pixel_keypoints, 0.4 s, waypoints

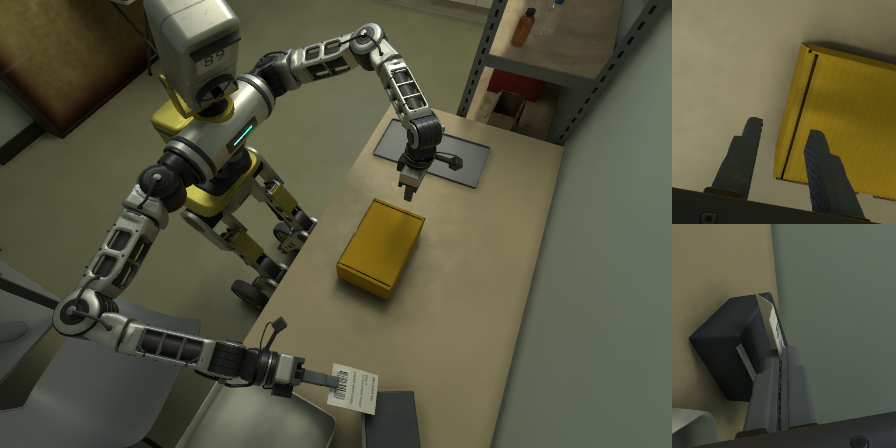R -8 318 691, 94 29 17, 29 -45 -84, 0. L 200 -87 909, 5 51 86, -47 77 -43, 33. Base. Camera 908, -5 -51 -86

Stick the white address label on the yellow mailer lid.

R454593632503625603504622604 L581404500
